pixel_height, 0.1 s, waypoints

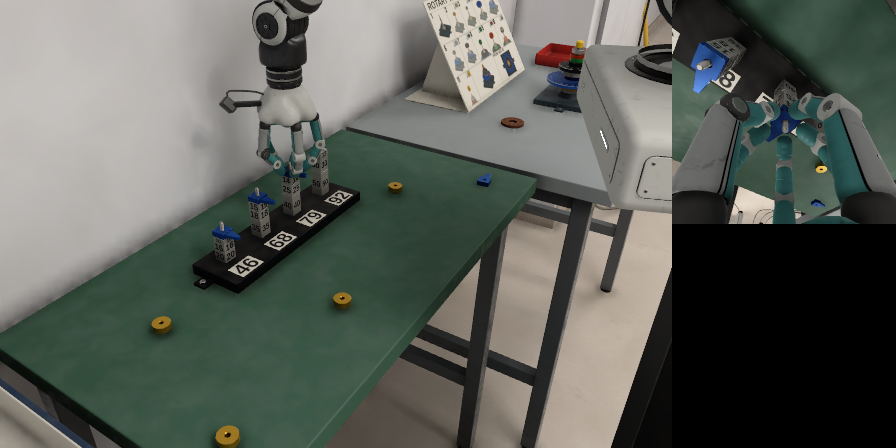R -91 481 978, 0 100 -1, 76 0 65, 28, tips 0 -20 146, 20 -7 146, 12 18 146, -13 19 146, -21 -7 146. Base. Camera 599, -1 53 85, 100 2 0

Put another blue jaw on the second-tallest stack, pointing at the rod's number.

R290156132500501500513t500490500i508497500m505507500r494507500l491498500 B499500500
